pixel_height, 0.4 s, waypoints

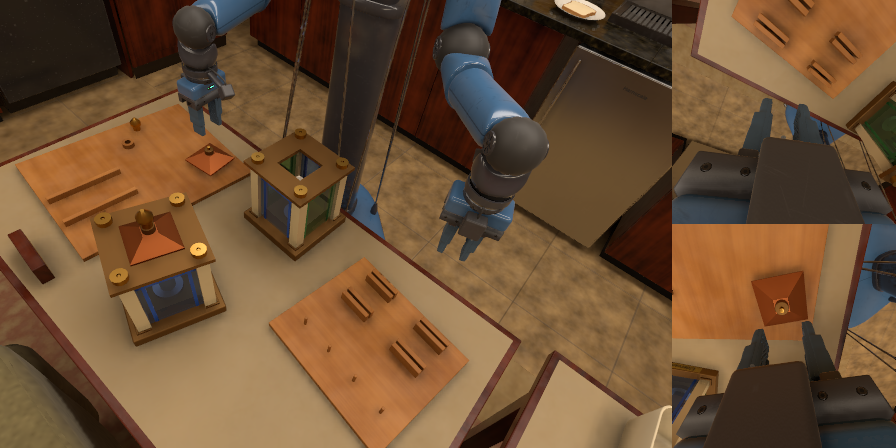R -214 632 782, 0 100 0, 55 0 84, 41. L 276 545 417, 0 100 0, -93 0 37, 28. Base. Camera 765, 10 77 63, 99 -13 0

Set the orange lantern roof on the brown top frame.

R208147056499500500500 L453246220 B500500500
